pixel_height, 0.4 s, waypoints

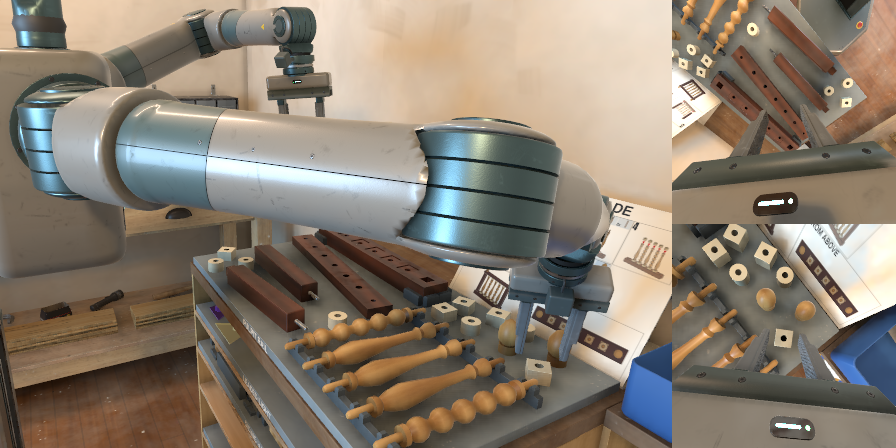R 335 420 718, 11 93 36, 96 0 -29, 54. L -60 193 1103, 10 100 -1, -99 10 12, 60. Base. Camera 497, 1 30 95, 100 -3 0

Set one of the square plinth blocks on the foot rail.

R541347075500499500500 L290155286492428495500 B500500500
